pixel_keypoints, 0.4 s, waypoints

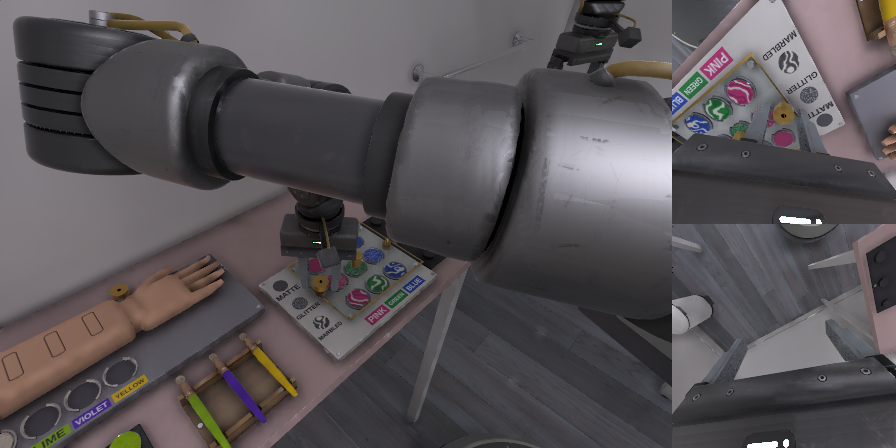R 465 -258 800, -2 78 63, -89 27 -37, 110. L -26 94 645, -2 78 63, -100 -6 4, 37. Base. Camera 521, 2 -78 -63

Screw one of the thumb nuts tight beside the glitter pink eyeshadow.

R751214500 L483499499472583499494585500 B500500500
